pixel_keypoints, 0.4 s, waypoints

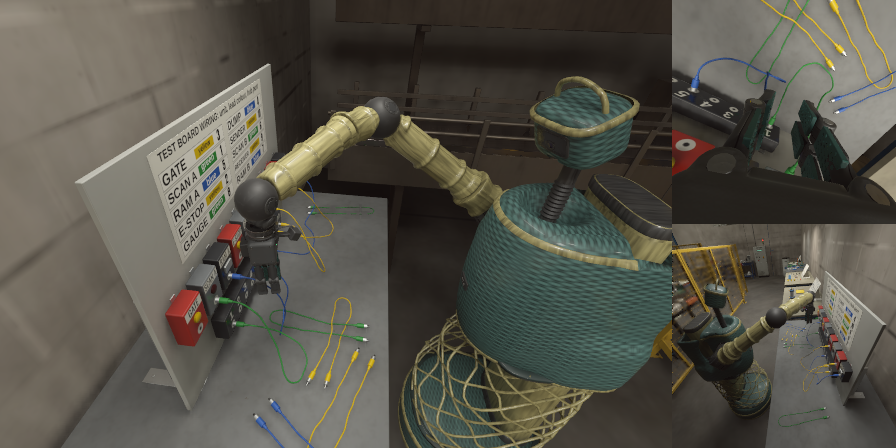R -161 138 794, -1 81 59, 10 59 -80, 33. Base. Camera 831, 2 -81 -58

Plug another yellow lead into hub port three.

R457570518453613509464634520 B500500500
